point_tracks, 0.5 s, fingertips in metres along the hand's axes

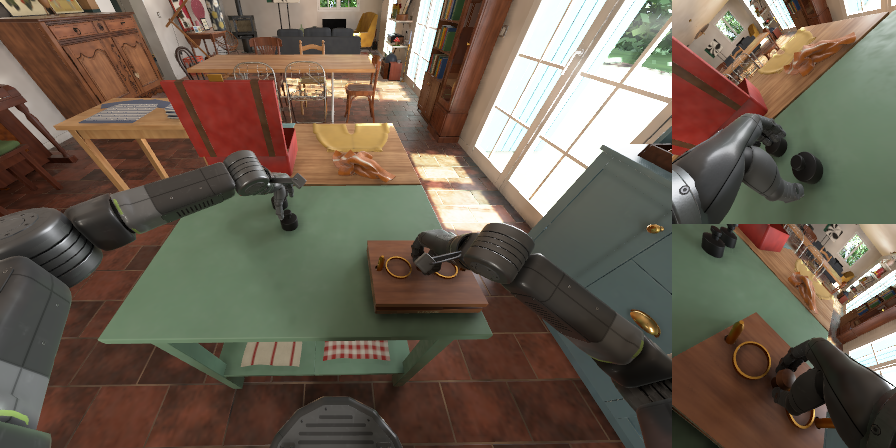R 213 99 552, 2 67 75, -19 -73 66, 19, tips 15 29 124, 24 63 125, 7 64 125, -10 42 56, -22 42 51. L -151 -60 669, 1 63 78, -13 78 -62, 77, tips 14 -1 124, 21 -93 126, 4 -92 125, -12 -93 121, -28 -93 108. Base. Head 0 40. Camera 529, 0 -70 -71
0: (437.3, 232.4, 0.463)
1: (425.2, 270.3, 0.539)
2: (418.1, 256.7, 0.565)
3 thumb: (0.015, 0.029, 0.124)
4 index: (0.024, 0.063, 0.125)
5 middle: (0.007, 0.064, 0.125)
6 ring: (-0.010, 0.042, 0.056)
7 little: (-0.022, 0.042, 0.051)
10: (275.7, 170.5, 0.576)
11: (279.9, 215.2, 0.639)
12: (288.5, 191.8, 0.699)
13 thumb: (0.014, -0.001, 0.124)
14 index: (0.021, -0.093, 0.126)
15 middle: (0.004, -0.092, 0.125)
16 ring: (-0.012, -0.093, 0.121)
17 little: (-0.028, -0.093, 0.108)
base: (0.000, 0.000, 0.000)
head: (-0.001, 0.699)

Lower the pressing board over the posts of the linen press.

0: (437.8, 232.3, 0.462)
1: (425.7, 270.7, 0.538)
2: (418.1, 256.0, 0.565)
3 thumb: (0.015, 0.028, 0.124)
4 index: (0.024, 0.065, 0.125)
5 middle: (0.007, 0.067, 0.126)
7 little: (-0.021, 0.041, 0.052)
10: (275.4, 170.5, 0.575)
11: (279.8, 215.2, 0.639)
12: (288.4, 191.8, 0.698)
13 thumb: (0.015, -0.001, 0.124)
15 middle: (0.004, -0.093, 0.125)
17 little: (-0.027, -0.094, 0.108)
